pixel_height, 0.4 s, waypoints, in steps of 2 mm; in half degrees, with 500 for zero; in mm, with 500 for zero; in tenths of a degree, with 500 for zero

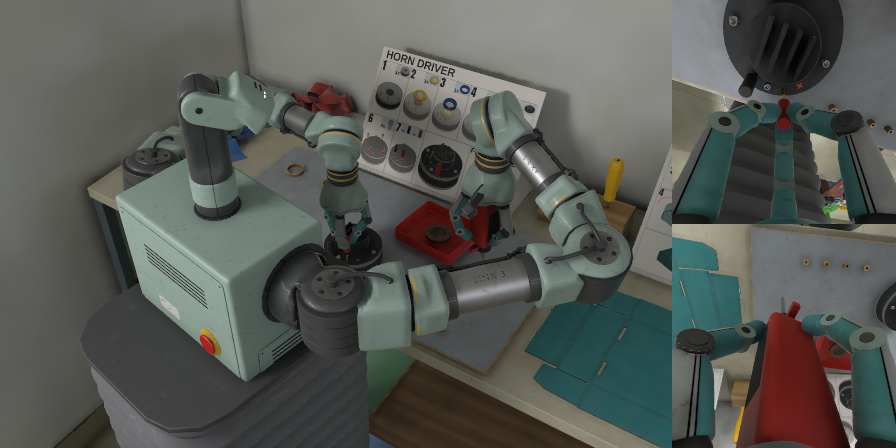R 217 933 1069, -1 100 2, -49 -2 87, 39, tips 0 -26 144, 27 11 145, -24 12 145. L -33 1065 1213, 0 100 -4, 96 1 29, 7, tips 0 11 146, 9 -6 145, -10 -6 146. Base. Camera 1986, -3 64 76, 100 5 0

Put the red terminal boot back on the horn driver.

R484230527500500500485t499522490i465484479m534485478 L346244453501500500505t500480488i478513482m527515480 B500500499
